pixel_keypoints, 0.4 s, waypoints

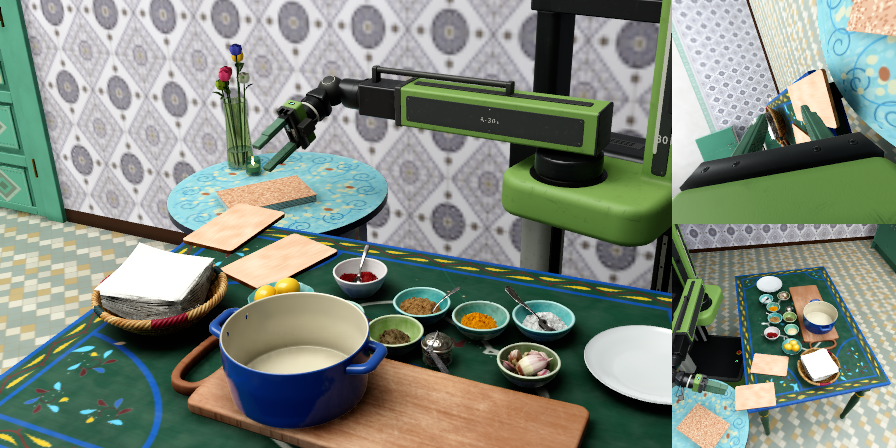R -167 -160 1917, -61 66 -43, 31 70 64, 58. Camera 800, -5 -90 -43

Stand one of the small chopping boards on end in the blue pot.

R463407521426438522438472522
